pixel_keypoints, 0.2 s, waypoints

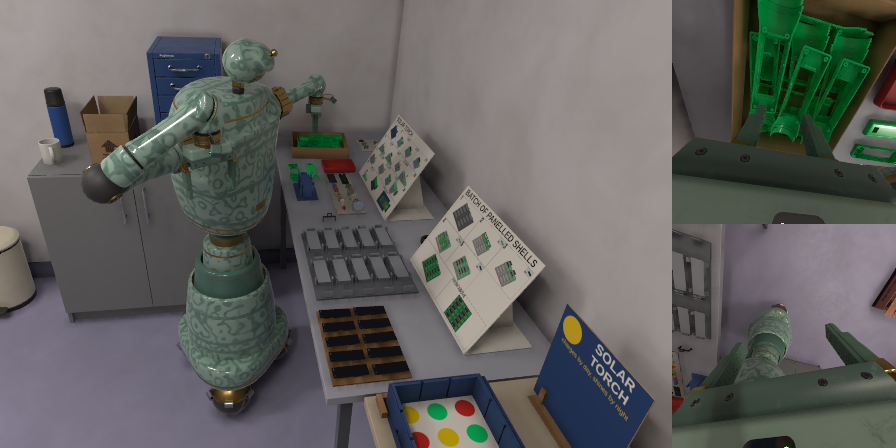R -320 -93 1261, -4 86 51, -76 30 -57, 110. L -100 -451 2315, -6 86 51, 9 51 -85, 49. Base. Camera 895, 6 -86 -51

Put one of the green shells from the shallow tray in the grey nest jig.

R371379500 L479320497478362497478354497 B500500500
